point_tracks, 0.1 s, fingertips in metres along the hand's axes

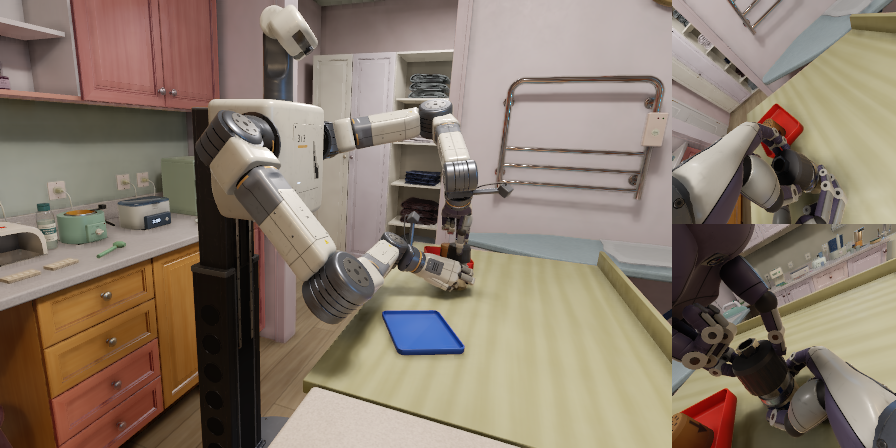R 323 137 1042, 55 35 76, 76 17 -63, 48, tips 15 15 124, 24 78 125, 7 78 125, -10 42 56, -22 42 51. L 328 60 1026, -3 97 23, -35 21 -91, 48, tips 15 -15 124, 25 -78 125, 7 -79 125, -10 -42 56, -22 -42 51. Base. Camera 1281, 3 -97 -23
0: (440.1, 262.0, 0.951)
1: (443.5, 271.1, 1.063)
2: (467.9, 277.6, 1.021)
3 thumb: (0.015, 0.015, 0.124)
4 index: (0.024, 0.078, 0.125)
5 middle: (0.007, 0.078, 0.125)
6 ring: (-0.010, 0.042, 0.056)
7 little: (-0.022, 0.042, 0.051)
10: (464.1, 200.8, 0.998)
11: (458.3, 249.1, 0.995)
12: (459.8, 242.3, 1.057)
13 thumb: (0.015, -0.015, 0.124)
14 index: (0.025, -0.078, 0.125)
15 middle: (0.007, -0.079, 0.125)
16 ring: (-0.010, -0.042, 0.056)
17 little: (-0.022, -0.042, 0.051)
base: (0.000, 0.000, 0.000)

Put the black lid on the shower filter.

0: (440.2, 262.5, 0.951)
1: (446.2, 272.4, 1.059)
2: (465.3, 277.5, 1.025)
3 thumb: (0.018, 0.061, 0.107)
4 index: (0.022, 0.051, 0.118)
5 middle: (0.005, 0.056, 0.118)
7 little: (-0.021, 0.041, 0.051)
10: (463.8, 206.2, 1.001)
11: (458.3, 253.5, 1.005)
12: (459.4, 248.0, 1.054)
13 thumb: (0.021, -0.061, 0.107)
14 index: (0.022, -0.053, 0.119)
15 middle: (0.006, -0.054, 0.117)
16 ring: (-0.010, -0.042, 0.057)
17 little: (-0.021, -0.041, 0.052)
